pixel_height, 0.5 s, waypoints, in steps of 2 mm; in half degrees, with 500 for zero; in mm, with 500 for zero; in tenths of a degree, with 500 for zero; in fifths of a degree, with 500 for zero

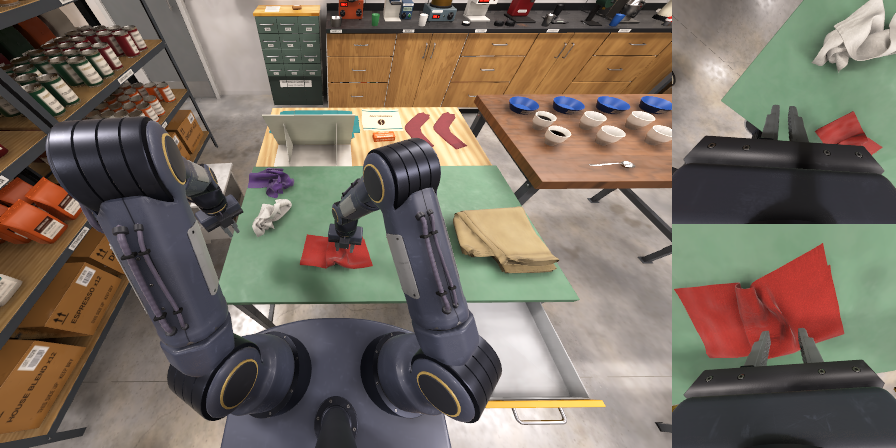R 33 730 400, 0 100 0, 99 0 -13, 40. L -334 609 396, 1 100 0, 75 0 66, 12. Base. Head 0 55. Camera 1590, 0 82 57, 100 0 0

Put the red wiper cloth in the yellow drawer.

R362247443500500500500 L232230491 B500500500
